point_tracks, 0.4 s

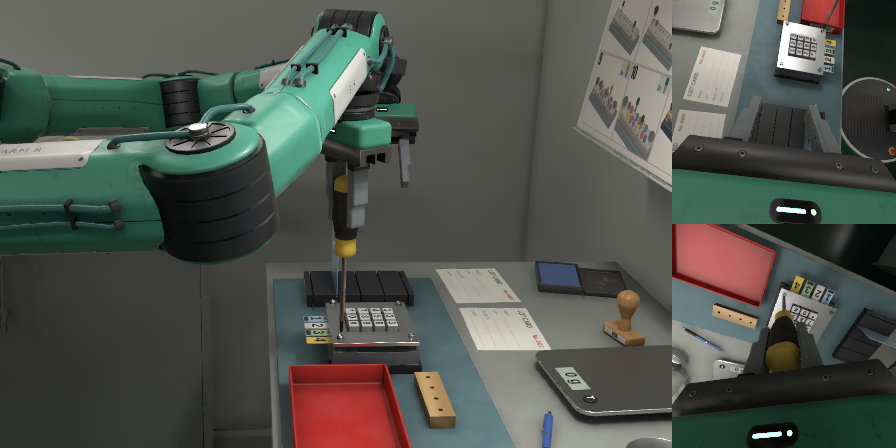R 12 -13 1126, -2 95 31, -58 -26 77, 29. L 73 -70 1389, 4 90 -44, -100 0 -8, 52. Base. Camera 559, 3 -95 -31
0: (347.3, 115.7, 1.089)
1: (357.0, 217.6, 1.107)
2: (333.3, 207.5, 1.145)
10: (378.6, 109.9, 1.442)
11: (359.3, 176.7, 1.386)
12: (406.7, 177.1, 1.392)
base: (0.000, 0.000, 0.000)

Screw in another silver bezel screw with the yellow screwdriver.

0: (346.7, 123.4, 1.092)
1: (355.5, 223.4, 1.115)
2: (333.5, 215.8, 1.143)
10: (378.7, 110.0, 1.442)
11: (359.4, 176.8, 1.386)
12: (406.7, 177.1, 1.392)
